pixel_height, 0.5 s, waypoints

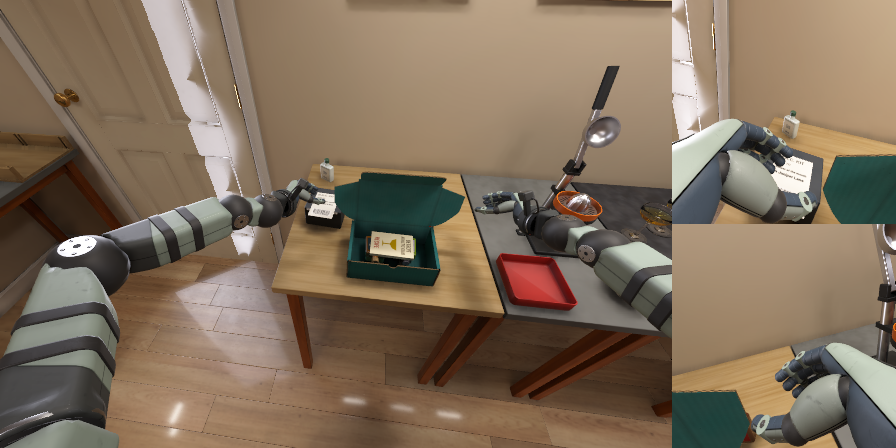R 377 467 541, -66 51 56, 65 0 76, 39, tips 13 14 105, 17 65 105, 3 65 105, -10 66 102. L -51 477 591, 76 53 37, 44 0 -90, 40, tips 13 -13 105, 17 -65 105, 3 -66 105, -11 -66 102. Base. Head 7 45. Camera 662, 0 71 71, 100 0 0

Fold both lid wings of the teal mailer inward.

R460199188507503506485t500507500i500492500m500492500r500490500 L337192171505497490485t500493500i500509500m500509500r500509500 B500500500
